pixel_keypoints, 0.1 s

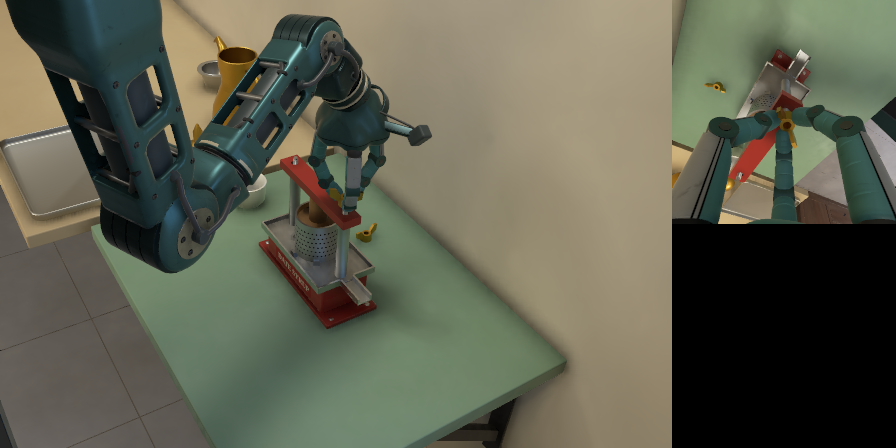R 15 -42 998, -5 78 62, -82 32 -47, 13, tips 0 -12 152, 15 9 152, -12 7 152. Base. Camera 792, 5 -78 -62

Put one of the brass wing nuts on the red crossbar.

R516341503516451500504458506t500509496i484495492m511495494 B500500500
